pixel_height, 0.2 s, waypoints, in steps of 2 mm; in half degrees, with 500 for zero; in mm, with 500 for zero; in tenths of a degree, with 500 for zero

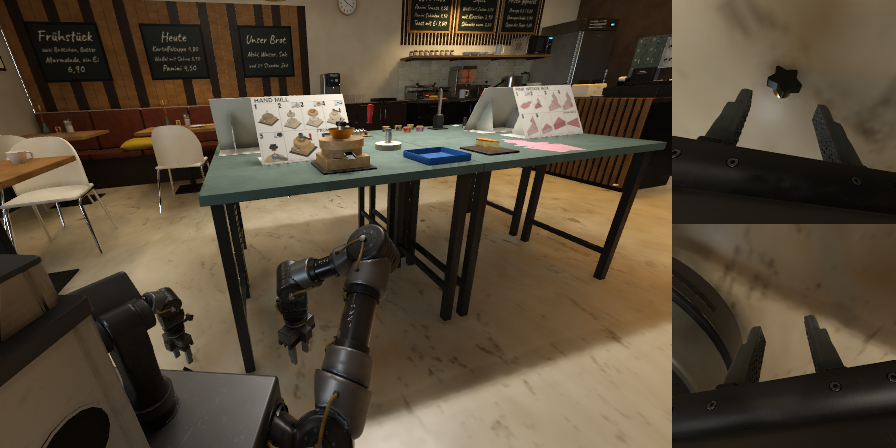R -136 723 690, 0 100 0, 56 0 83, 42. L -648 953 907, 0 100 1, 90 0 -43, 63. Base. Camera 1049, -1 40 92, 100 4 0

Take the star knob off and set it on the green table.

R299353163500499500500 L184362033 B500500500
